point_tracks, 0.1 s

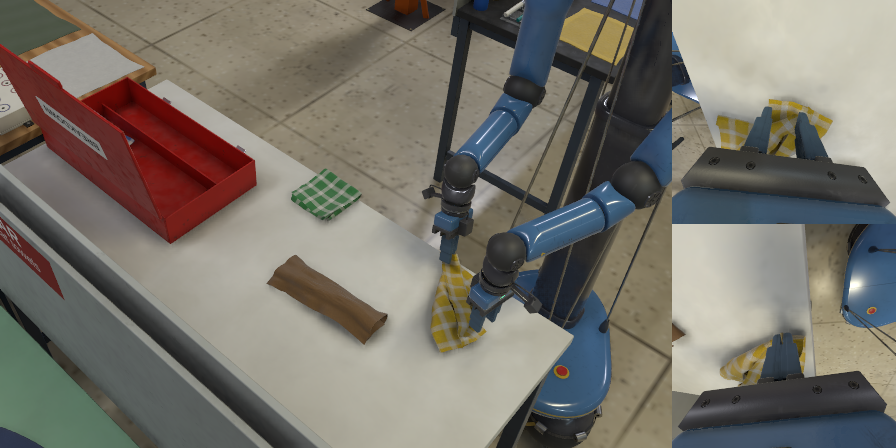R 265 77 1693, -7 87 48, 66 -32 67, 2. L 317 206 1529, -5 68 73, -79 42 -45, 34. Base. Camera 1305, 3 -69 -72
0: (453.4, 211.1, 1.635)
1: (443.5, 257.0, 1.686)
2: (448.6, 253.7, 1.701)
10: (493.7, 284.0, 1.441)
11: (473.1, 324.8, 1.516)
12: (490.6, 312.6, 1.541)
base: (0.000, 0.000, 0.000)

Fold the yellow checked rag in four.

0: (453.4, 211.0, 1.635)
1: (443.4, 256.9, 1.686)
2: (448.7, 253.6, 1.701)
10: (491.7, 290.5, 1.453)
11: (472.2, 330.9, 1.528)
12: (489.6, 318.5, 1.552)
